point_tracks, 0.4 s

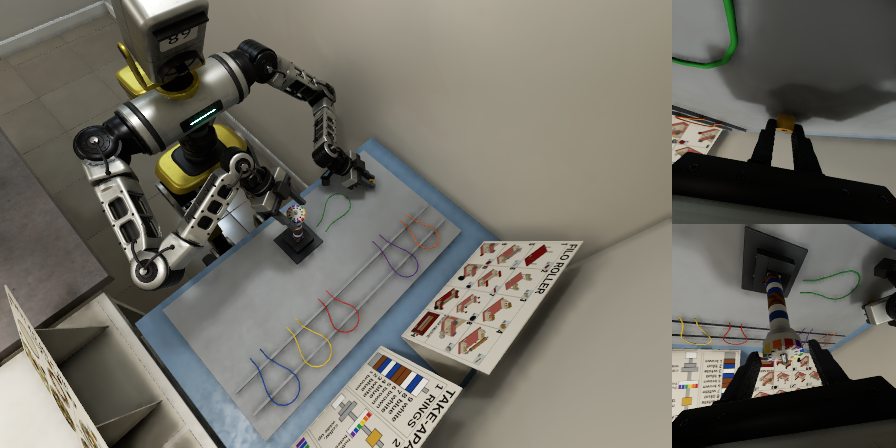R -103 -28 880, 54 51 67, 26 -86 44, 64. L 117 -143 1138, 72 29 63, -2 -90 44, 22. Base. Camera 984, 6 -44 -90
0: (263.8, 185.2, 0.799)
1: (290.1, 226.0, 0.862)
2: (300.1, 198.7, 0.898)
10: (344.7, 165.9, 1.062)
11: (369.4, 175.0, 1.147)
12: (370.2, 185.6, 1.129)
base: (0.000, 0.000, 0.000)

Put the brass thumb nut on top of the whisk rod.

0: (255.7, 181.8, 0.794)
1: (282.8, 223.2, 0.856)
2: (293.2, 195.8, 0.893)
10: (345.3, 162.6, 1.045)
11: (370.6, 175.0, 1.124)
12: (370.9, 180.1, 1.115)
